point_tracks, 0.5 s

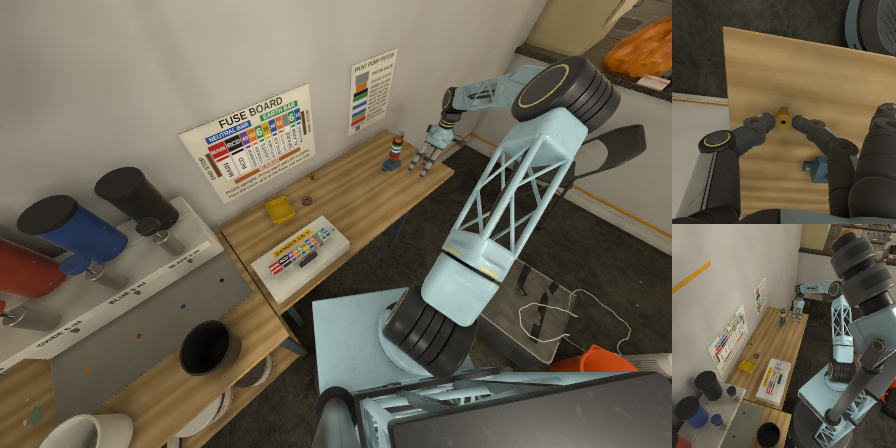R 438 -297 1051, -3 58 82, -70 57 -43, 21, tips 0 -24 176, 30 120 161, 0 20 178, -30 122 160. Camera 757, 0 -55 -83
0: (439.0, 136.9, 0.953)
1: (430.7, 157.7, 1.059)
2: (426.2, 161.7, 1.042)
3: (0.000, -0.024, 0.176)
4: (0.030, 0.120, 0.161)
5: (0.000, 0.020, 0.178)
6: (-0.030, 0.122, 0.160)

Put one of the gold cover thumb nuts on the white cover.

0: (441.2, 129.2, 0.913)
1: (431.4, 152.5, 1.017)
2: (428.8, 154.9, 1.006)
3: (0.000, -0.014, 0.172)
4: (0.030, 0.109, 0.169)
5: (0.000, 0.004, 0.173)
6: (-0.030, 0.108, 0.170)
